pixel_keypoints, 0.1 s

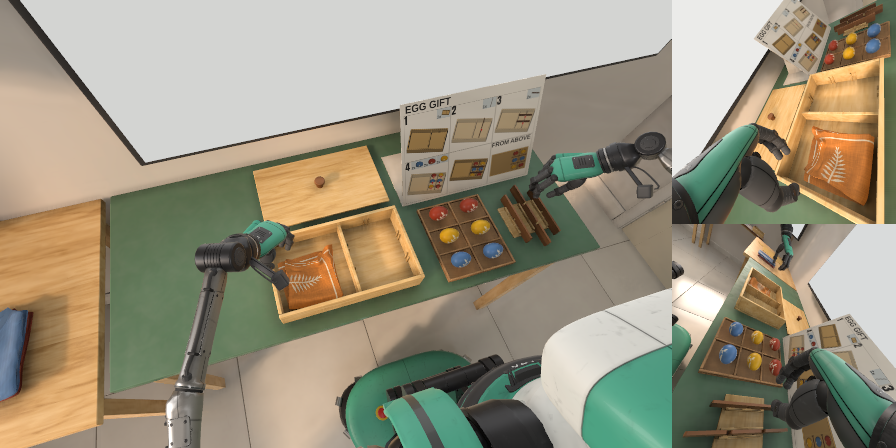R 534 -80 894, -12 44 89, -99 -15 -7, 22, tips 15 28 124, 24 65 125, 6 65 125, -10 40 67, -21 39 60. L -132 70 791, -1 46 89, -46 78 -41, 42, tips 15 -18 124, 24 -75 125, 7 -75 125, -10 -40 66, -21 -39 60. Base. Camera 909, 1 -46 -89

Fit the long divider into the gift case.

R739412524711453521700453520t500500500r500499500l501500500 L433510500433563498450526502t500500500r500500500l500500500 B500500500
